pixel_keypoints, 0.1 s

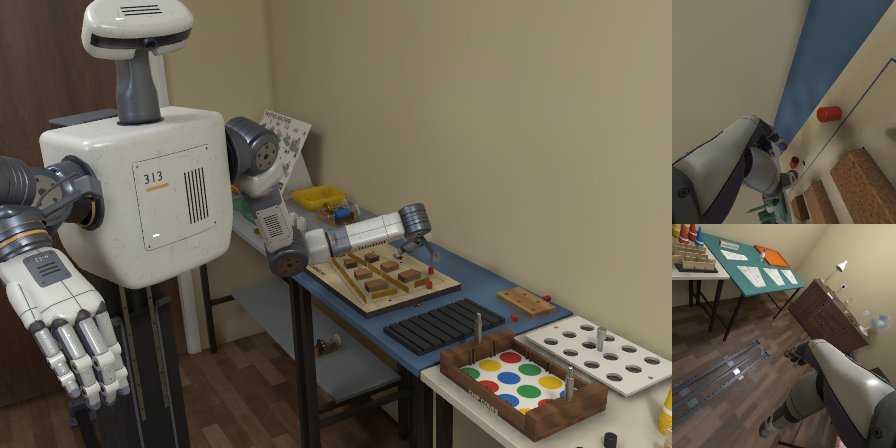R -271 157 731, 5 94 34, 76 18 -62, 96, tips 15 -12 123, 21 106 124, 4 106 125, -13 107 122, -28 104 102. L 188 77 1845, -45 51 73, -73 27 -63, 20, tips 15 -23 124, 15 -72 125, 6 -44 74, -10 -40 66, -21 -39 59. Base. Camera 751, -5 -94 -34

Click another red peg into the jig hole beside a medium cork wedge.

R231563500 L589509503561544505570539502t500496500i500504500m500500500r500500500l499500500 B500500500
